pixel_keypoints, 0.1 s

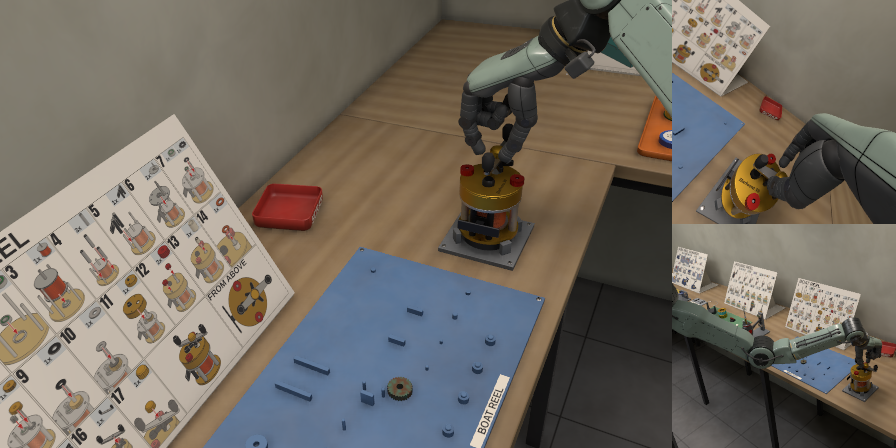R 226 -111 935, 6 80 60, -86 -26 43, 9, tips 25 37 148, 21 76 150, 8 52 90, -13 48 80. Base. Camera 635, -8 -80 -60

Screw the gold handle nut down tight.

R667266504667385505651380503t497505499i500500500m499500500r500500501 B500500500
